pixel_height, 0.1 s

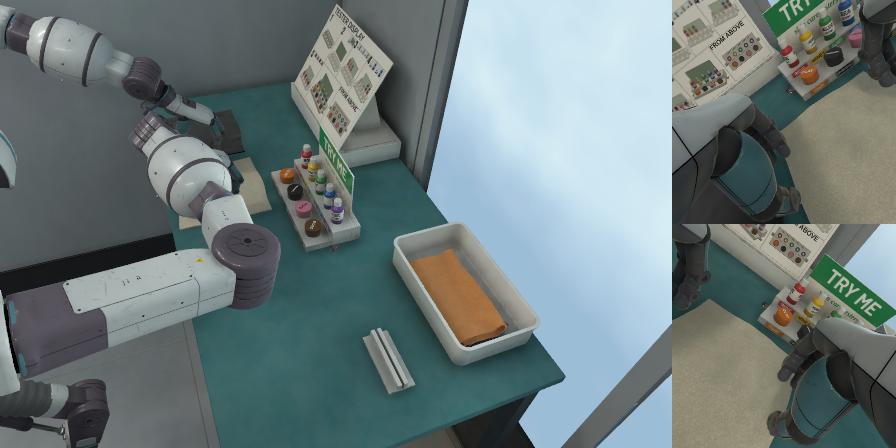R -284 886 1001, 0 100 0, 90 0 43, 43, tips 21 26 153, 30 89 154, 6 89 155. L -354 883 1186, 0 100 0, -96 0 -28, 43, tips 22 -26 153, 30 -90 155, 6 -90 154. Base. Camera 968, 3 70 71, 100 -4 0

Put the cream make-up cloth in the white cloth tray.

R215192079500500500501t500500500i500499500m500499500 L201148082500500500501t500500500m500500500 B500500500
